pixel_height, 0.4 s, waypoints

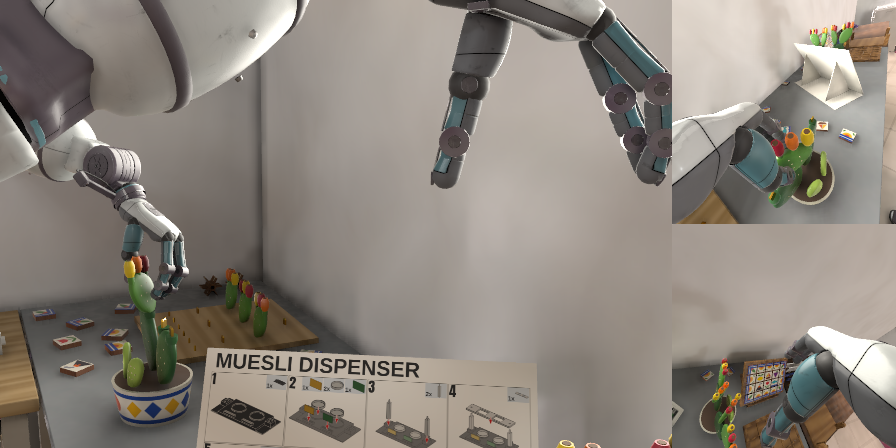R 153 68 550, 10 99 -3, 95 -10 -28, 119, tips 21 -14 152, 30 130 154, 6 130 155. L -340 405 1325, -8 95 -29, -97 0 26, 26, tips 21 -35 154, 34 -81 155, 9 -80 155. Camera 629, 0 21 98, 100 -1 0

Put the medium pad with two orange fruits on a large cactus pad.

R542160560t500500500i500500500m500500500 L147286226505500499499t500500500i500500500m500501500
